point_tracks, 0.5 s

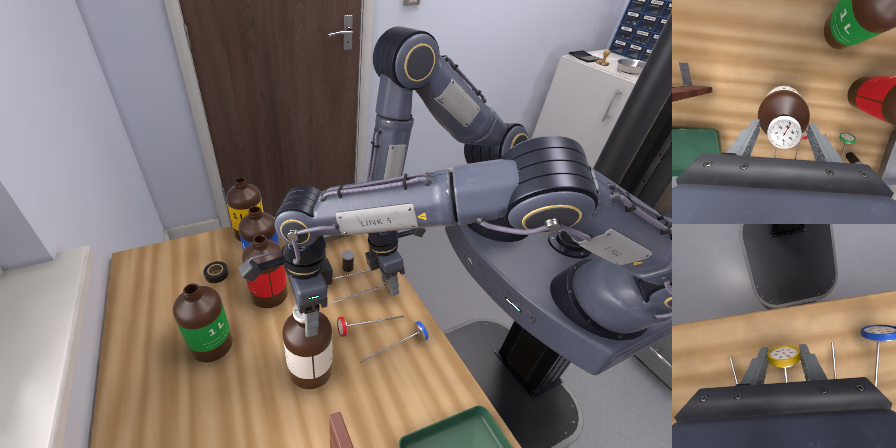R 136 150 962, 20 79 58, 28 53 -80, 43. L -56 161 694, -3 77 63, -32 -61 73, 68. Camera 764, 0 -77 -64
0: (383.3, 246.9, 0.892)
1: (384.3, 274.6, 0.987)
2: (394.2, 291.0, 0.936)
10: (303.0, 264.9, 0.618)
11: (298.3, 293.4, 0.726)
12: (311.2, 331.1, 0.661)

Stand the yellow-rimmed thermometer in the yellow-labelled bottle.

0: (367.2, 210.9, 0.870)
1: (378.3, 250.1, 0.940)
2: (381.6, 259.6, 0.897)
10: (303.3, 263.2, 0.616)
11: (298.5, 292.0, 0.724)
12: (311.4, 329.8, 0.660)
